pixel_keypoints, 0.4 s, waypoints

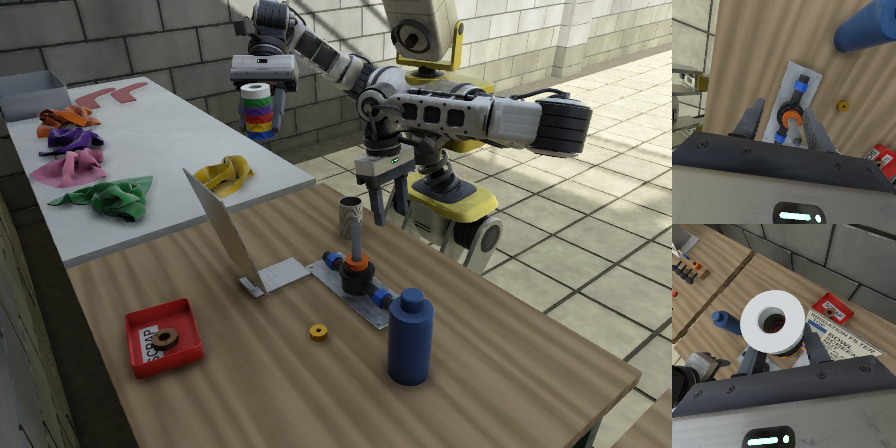R -132 -173 838, -6 97 -24, -99 -3 11, 46. L 105 -21 920, 15 91 39, -73 37 -57, 54. Base. Camera 644, -3 -86 -51

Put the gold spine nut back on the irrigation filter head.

R430258500439350501407349499 L518451447519557449534525468 B500500500
